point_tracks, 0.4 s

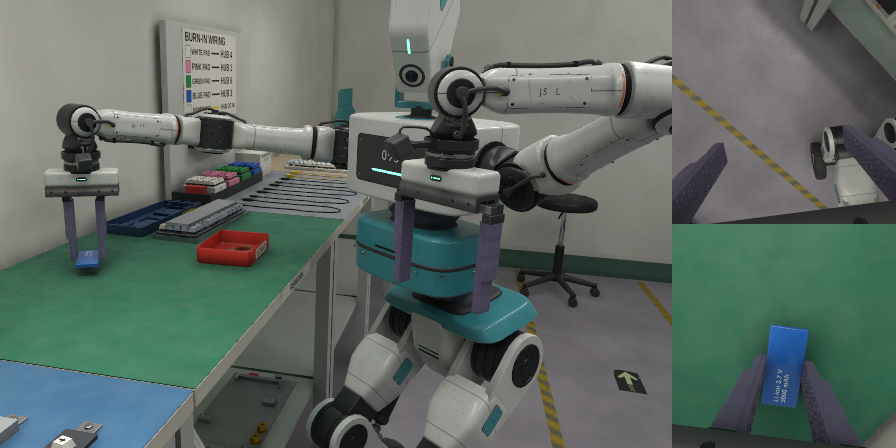R -491 57 1185, -4 97 25, -95 4 -30, 39. L 140 85 811, -4 97 25, -63 -21 74, 128. Base. Camera 403, 3 -97 -25
0: (82.7, 192.3, 1.154)
1: (102.9, 250.8, 1.193)
2: (70.8, 252.5, 1.176)
10: (445.4, 199.4, 0.781)
11: (399.3, 271.0, 0.866)
12: (482.9, 303.2, 0.756)
base: (0.000, 0.000, 0.000)

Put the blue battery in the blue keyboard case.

0: (93.0, 176.3, 1.202)
1: (108.9, 232.3, 1.246)
2: (84.3, 235.5, 1.217)
10: (445.3, 199.3, 0.781)
11: (399.2, 270.9, 0.866)
12: (482.8, 303.0, 0.756)
